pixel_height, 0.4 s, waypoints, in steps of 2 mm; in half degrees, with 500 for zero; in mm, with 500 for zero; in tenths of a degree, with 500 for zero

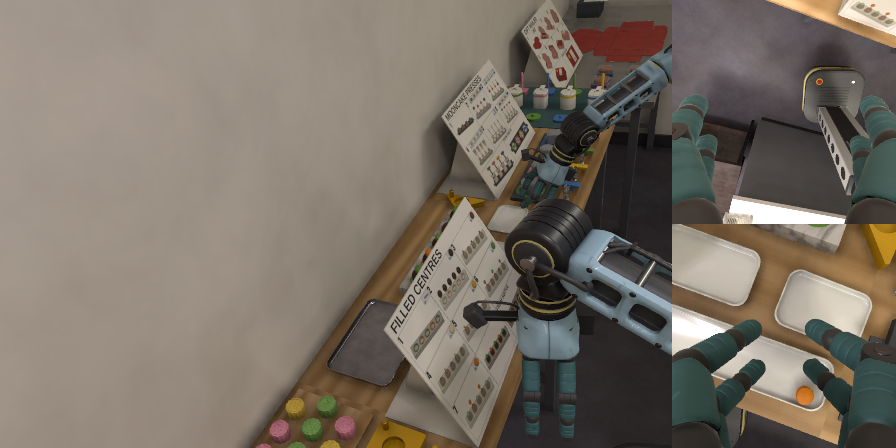R 341 871 1241, -49 87 8, 16 0 99, 32, tips 19 -24 131, 19 24 131, -19 24 131, -19 -24 131. L 145 598 464, 0 100 0, 23 0 97, 112, tips 19 66 131, 19 -66 131, -19 -66 131, -19 66 131. Base. Camera 1823, -11 56 82, 98 19 0

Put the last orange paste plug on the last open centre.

R548205458500502499501i500501500m500499499r500499500 L545381612500500500500 B500500500
